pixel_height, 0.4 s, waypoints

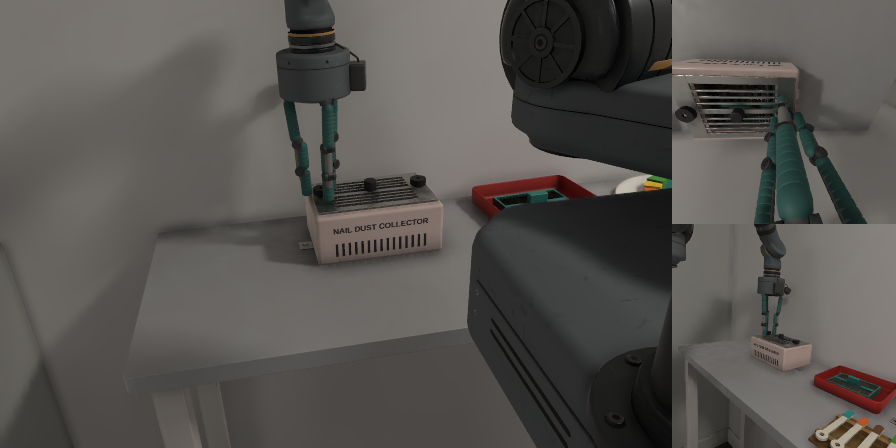R -37 318 776, 0 100 0, -58 0 -82, 31. Camera 417, -2 44 90, 100 5 0

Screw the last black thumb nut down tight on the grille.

R320185100500430500501
